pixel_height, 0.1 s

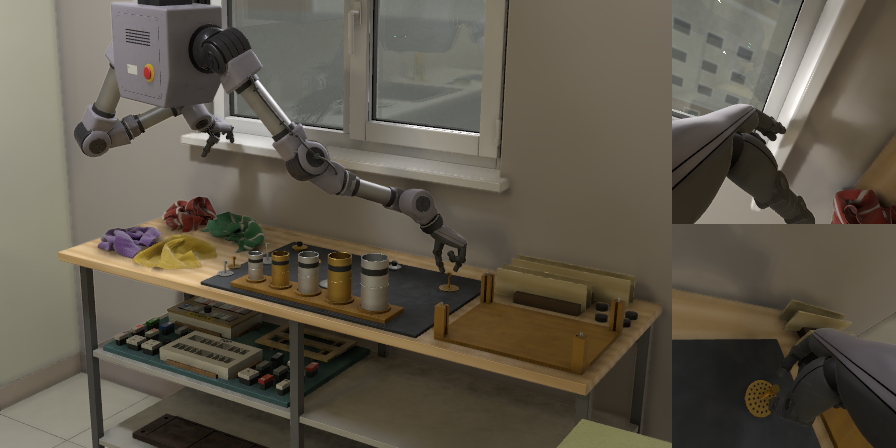R 319 898 2602, 0 100 0, 98 0 19, 13, tips 15 27 124, 22 66 125, 5 43 74, -11 40 66, -27 37 59. L -385 685 3197, -20 81 56, -65 31 -69, 96, tips 15 12 123, 26 -105 124, 5 -106 125, -16 -106 122, -40 -102 103. Base. Camera 970, 0 28 96, 100 -1 0

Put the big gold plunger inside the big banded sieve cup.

R448270063500500500501t500500500i499500500m500500499r500500500l500500500 L216145285 B500500500
